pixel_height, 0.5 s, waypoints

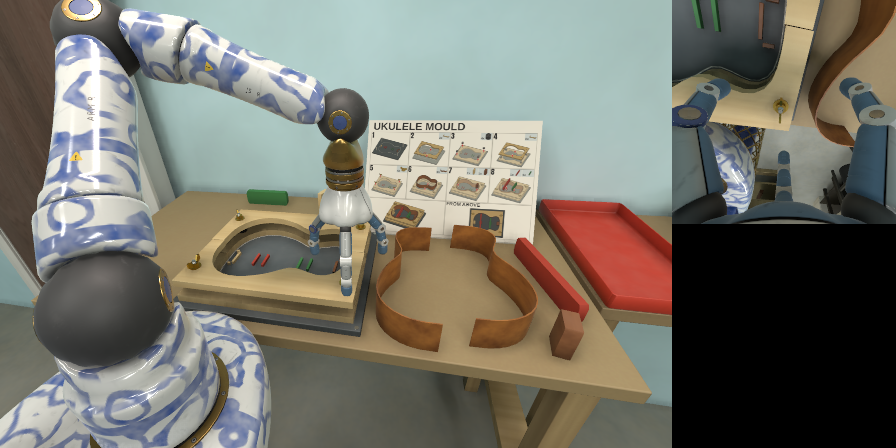R 6 349 460, 0 100 0, 84 0 -54, 131, tips 0 -72 147, 65 38 147, -64 37 147. Base. Camera 463, -2 51 86, 100 4 0

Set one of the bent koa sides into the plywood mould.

R372244117500431501466t500512499i482489499m519489499
